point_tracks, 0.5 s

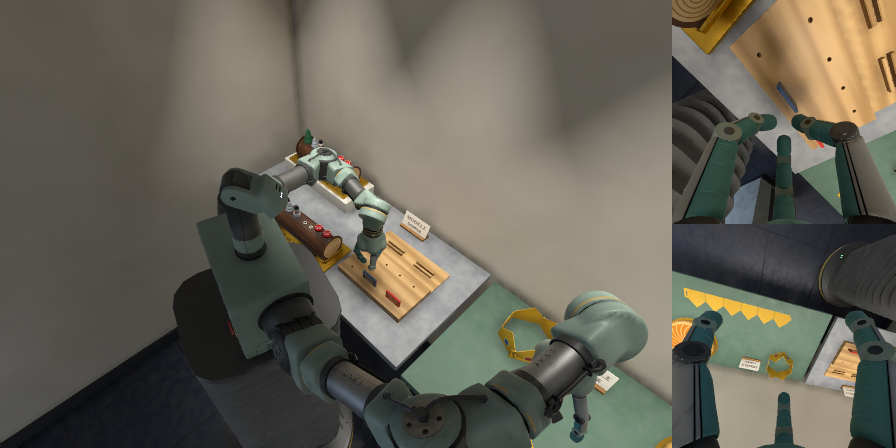R 366 300 709, 1 68 73, -45 -65 61, 142, tips 0 -82 147, 71 41 147, -71 41 147. L 112 124 1306, 0 68 73, 80 -44 40, 21, tips 0 19 146, 16 -9 147, -16 -9 146. Base. Camera 1193, -1 -68 -73
0: (566.5, 361.3, 0.621)
1: (575.4, 433.6, 0.660)
2: (506.0, 351.4, 0.758)
3: (0.000, -0.082, 0.147)
4: (0.071, 0.041, 0.147)
5: (-0.071, 0.041, 0.147)
10: (371.0, 236.7, 1.219)
11: (373.4, 257.6, 1.314)
12: (364.0, 263.4, 1.298)
13: (0.000, 0.019, 0.146)
14: (0.016, -0.009, 0.147)
15: (-0.016, -0.009, 0.146)
base: (0.000, 0.000, 0.000)

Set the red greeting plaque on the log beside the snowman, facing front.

0: (566.7, 361.3, 0.621)
1: (575.7, 433.7, 0.660)
2: (506.2, 351.5, 0.759)
10: (395.8, 267.0, 1.202)
11: (396.1, 285.6, 1.298)
12: (387.4, 292.7, 1.280)
14: (0.016, -0.010, 0.147)
15: (-0.016, -0.009, 0.147)
